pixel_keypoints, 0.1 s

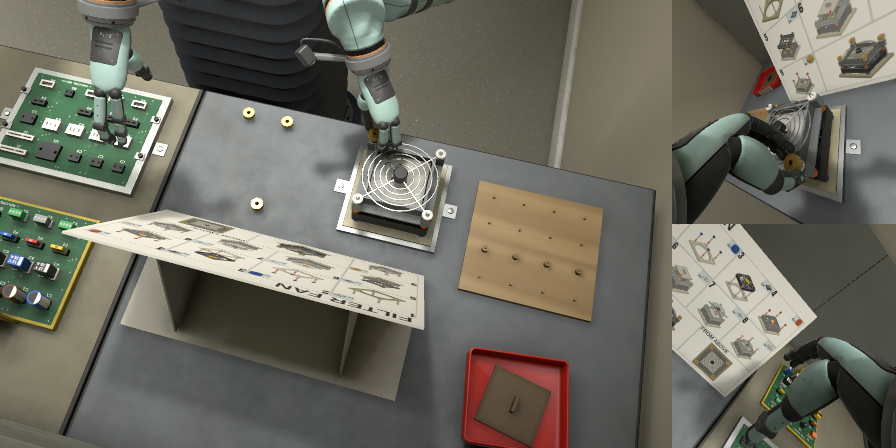R -261 -151 815, 0 39 92, -25 89 -38, 81, tips 13 -10 103, 18 89 104, 3 90 105. L 60 -136 967, -2 40 92, -53 -78 33, 23, tips 12 -22 105, 20 -57 106, 5 -57 105. Base. Camera 933, 0 -39 -92

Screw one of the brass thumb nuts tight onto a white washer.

R264231499311275500282371499 L542293499529357496546370503t500497500i500507499m500505500 B500500500
